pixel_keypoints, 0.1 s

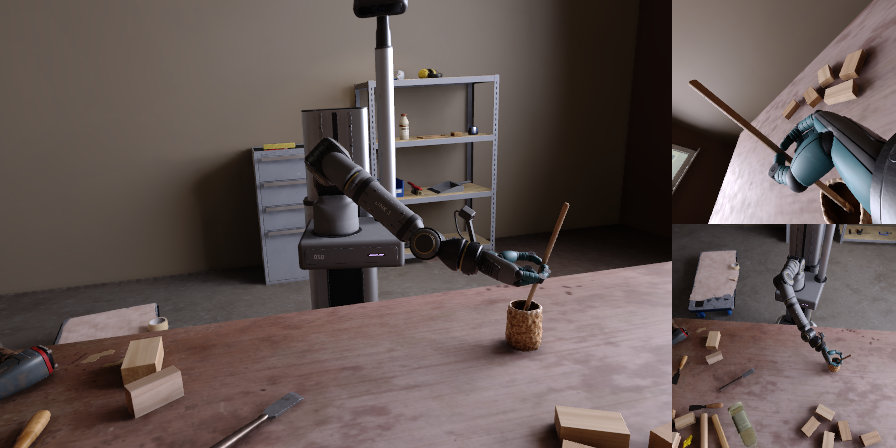R 381 76 851, 99 -9 8, 12 58 -81, 1, tips 14 28 90, 16 46 92, 6 38 53. Camera 477, -6 -97 -24

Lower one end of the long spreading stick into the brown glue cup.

R643596513704583510708592516t501506498i501494497m500500500
